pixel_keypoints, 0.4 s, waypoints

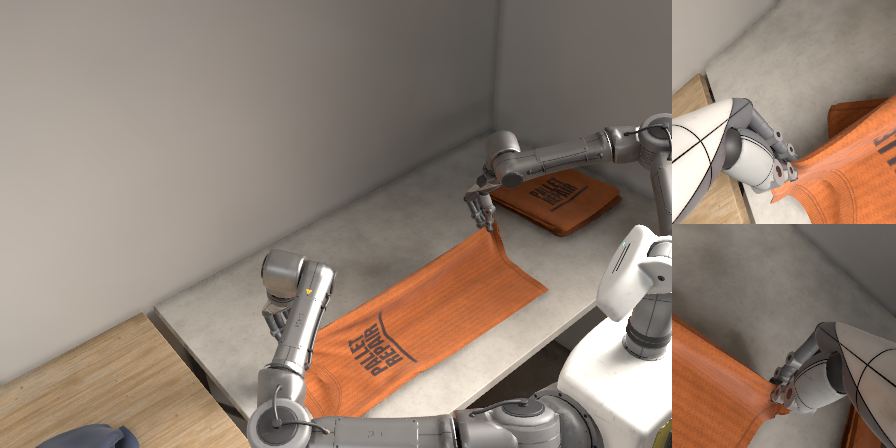R 391 7 1745, 31 90 29, -54 -9 84, 0, tips 17 42 135, 26 55 136, 4 53 135, -11 52 131. L -84 258 1474, 32 90 30, 54 9 -84, 0, tips 17 -40 135, 26 -54 136, 7 -56 136, -11 -51 132. Base. Camera 1195, -8 -80 -60

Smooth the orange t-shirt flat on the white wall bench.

R627443521642506520637505519t505541478i492475487m501488493r500500500 L435604525456675523453672523t506457477i492525487m499514493r500500500 B500500500
